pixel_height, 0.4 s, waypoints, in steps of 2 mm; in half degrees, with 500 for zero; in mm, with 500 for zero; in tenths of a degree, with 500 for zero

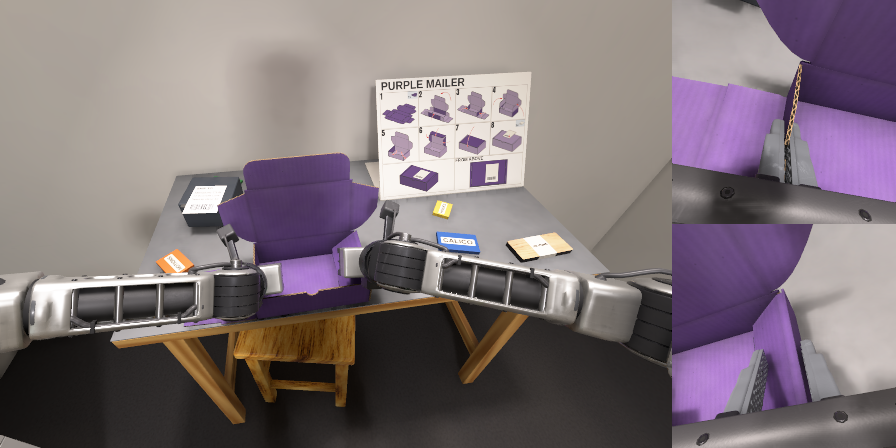R 42 461 390, -21 71 67, 98 13 16, 34. L -159 492 371, -12 72 68, 99 0 17, 3. Base. Camera 1298, 0 69 73, 100 0 0

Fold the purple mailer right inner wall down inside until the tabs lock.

R359260407502500485499 L258276401500501500497 B500500500
